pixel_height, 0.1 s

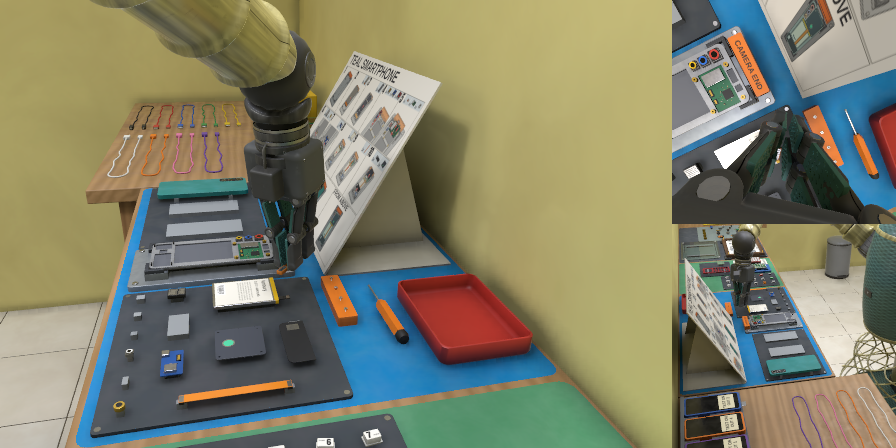R -49 301 623, 7 99 13, 88 0 -48, 7. Camera 359, 1 39 92, 100 -2 0

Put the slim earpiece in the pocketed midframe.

R289242061500548500498
